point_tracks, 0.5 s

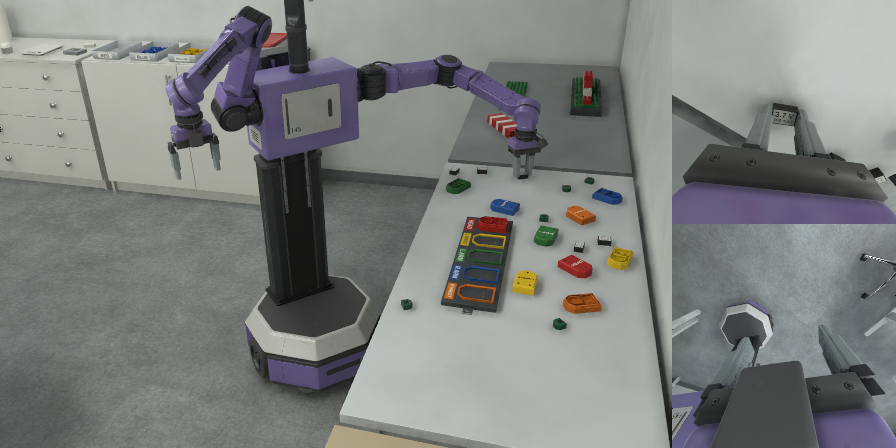R -361 -143 1768, 5 88 48, -89 26 -38, 94. L 626 -175 2278, 5 88 48, -97 15 -17, 33. Base. Camera 1778, -5 -87 -48
0: (189.5, 124.7, 1.710)
1: (217.4, 163.3, 1.789)
2: (175.1, 173.2, 1.747)
10: (524.2, 137.4, 2.221)
11: (514.0, 172.0, 2.274)
12: (528.6, 169.9, 2.283)
base: (0.000, 0.000, 0.000)

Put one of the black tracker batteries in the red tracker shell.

0: (189.6, 124.6, 1.710)
1: (217.6, 163.2, 1.789)
2: (175.2, 173.1, 1.747)
10: (523.7, 127.1, 2.168)
11: (517.9, 162.1, 2.223)
12: (523.3, 161.1, 2.228)
base: (0.000, 0.000, -0.001)
